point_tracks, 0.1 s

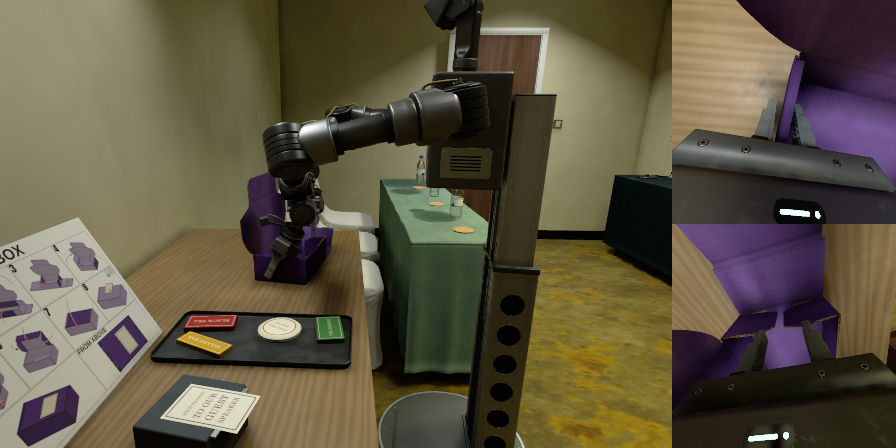R -105 32 1393, -3 98 19, 98 7 -21, 49. L -188 140 1201, -47 85 26, 21 -18 96, 21. Base. Camera 1299, 1 -97 -26
0: (304.2, 197.0, 1.370)
1: (293.9, 231.8, 1.400)
2: (313.6, 233.3, 1.386)
10: (288.2, 236.7, 1.170)
11: (272.6, 269.4, 1.220)
12: (267.4, 273.6, 1.181)
base: (0.000, 0.000, 0.000)

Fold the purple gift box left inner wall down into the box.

0: (304.3, 199.6, 1.373)
1: (294.2, 234.4, 1.403)
2: (314.2, 235.7, 1.389)
10: (289.3, 242.8, 1.172)
11: (272.2, 274.5, 1.222)
12: (267.3, 278.6, 1.184)
